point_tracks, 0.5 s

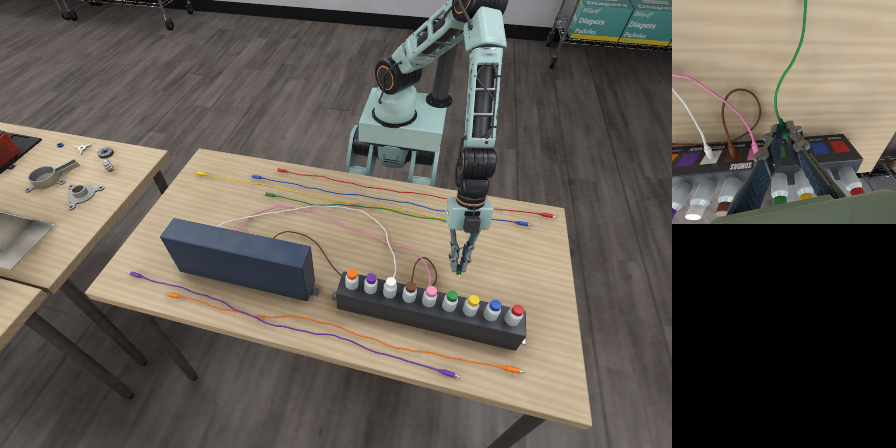R 318 102 1022, 2 84 54, 100 1 -6, 11. Base. Camera 936, -3 -66 -75
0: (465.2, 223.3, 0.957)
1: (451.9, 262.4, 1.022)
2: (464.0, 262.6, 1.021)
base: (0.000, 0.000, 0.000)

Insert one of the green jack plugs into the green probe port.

0: (459.3, 243.7, 0.954)
1: (445.1, 280.4, 1.021)
2: (453.1, 282.1, 1.018)
